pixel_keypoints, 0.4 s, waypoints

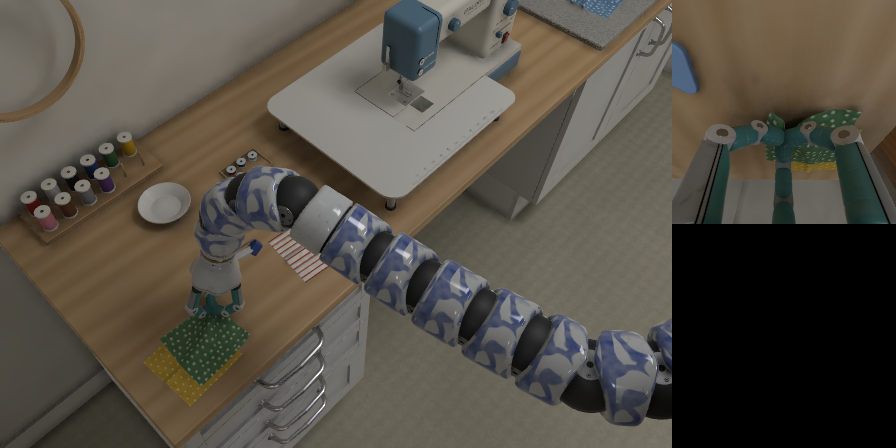R -230 159 1187, -20 72 67, 28 70 -66, 0, tips 0 -8 133, 6 5 133, -5 2 134. Camera 1076, 0 -58 -81

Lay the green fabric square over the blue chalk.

R372489545370544548373555551t500506496i492493494m508496493
